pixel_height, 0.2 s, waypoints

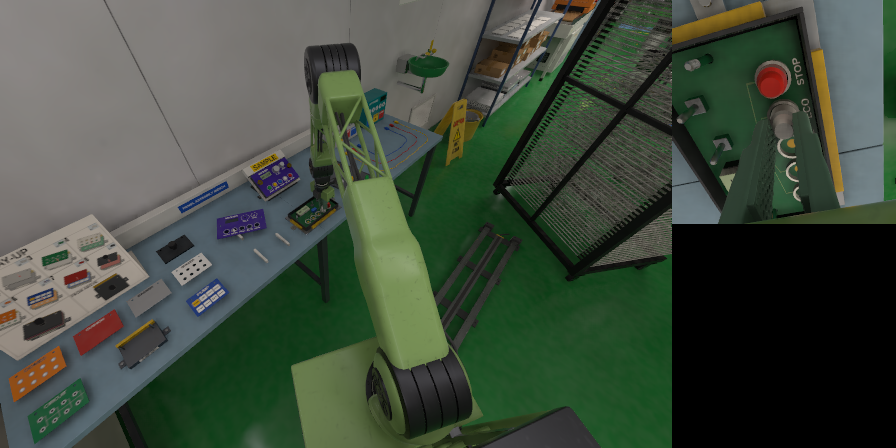R -62 897 892, 0 100 0, 74 0 -68, 17. Base. Camera 934, 0 75 66, 100 0 0

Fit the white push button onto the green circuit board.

R322207031500500500496 B500500500
